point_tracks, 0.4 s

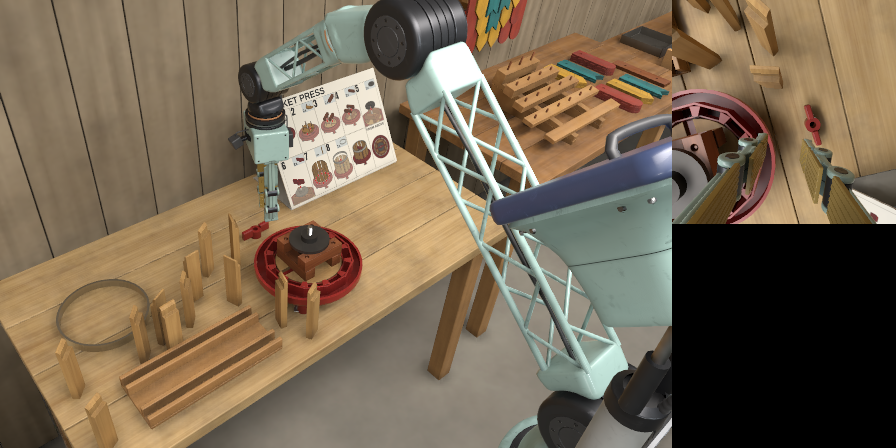R -169 -47 1522, -5 78 63, -31 -61 73, 48. Base. Camera 1096, 6 -76 -64
0: (265.9, 163.9, 1.447)
1: (270.3, 212.4, 1.497)
2: (264.1, 196.4, 1.547)
base: (0.000, 0.000, 0.000)

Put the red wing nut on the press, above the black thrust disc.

0: (253.9, 173.7, 1.509)
1: (262.8, 218.0, 1.568)
2: (247.6, 204.7, 1.605)
